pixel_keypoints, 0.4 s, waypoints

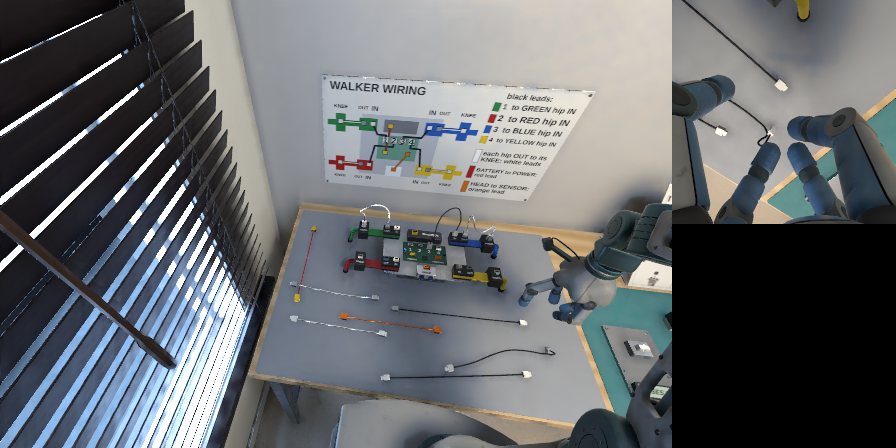R 514 191 731, 0 66 75, 98 14 -12, 69, tips 0 -70 157, 18 0 157, 0 18 158, -18 0 158. Base. Camera 806, 0 -66 -75

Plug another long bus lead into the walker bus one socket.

R725584579679618567719625572t500500500i501500500m500500500r500500500 B500500500
